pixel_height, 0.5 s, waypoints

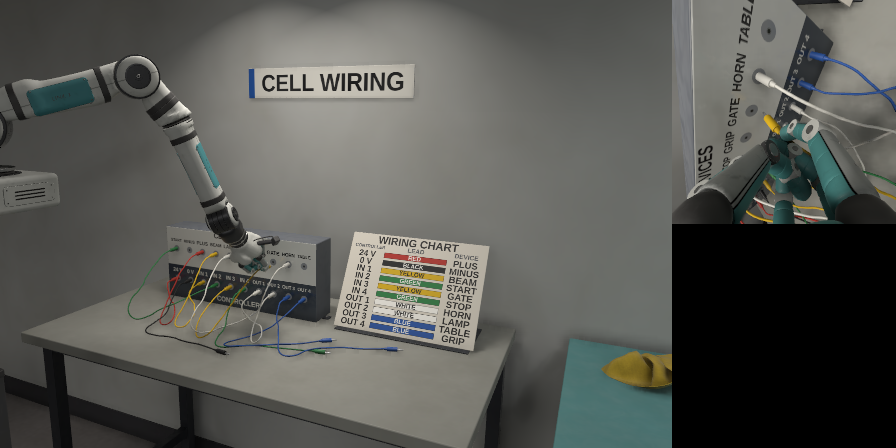R -222 465 1601, 31 71 63, -78 57 -26, 16, tips 0 28 98, 7 -3 143, -7 -11 122, -5 6 142, -26 -8 109. Base. Camera 643, 0 20 98, 100 -1 0

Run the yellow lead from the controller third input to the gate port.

R260267177500500500498t500499502i491506493m498498496r506494495l500500500
